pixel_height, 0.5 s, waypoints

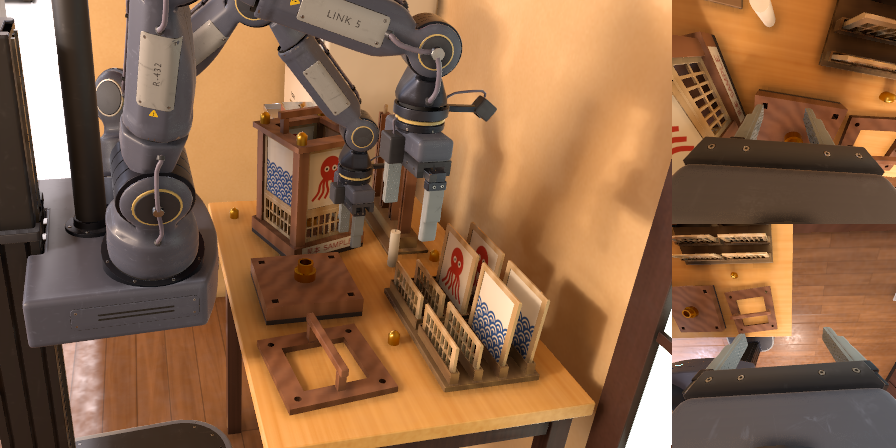R 123 392 844, 0 100 0, 32 0 -95, 110. L 69 643 1260, -1 100 1, 34 1 -94, 58. Base. Camera 756, 3 44 90, 100 -6 0

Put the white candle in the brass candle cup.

R407210364500500500500 L396220110499530500500 B500500500
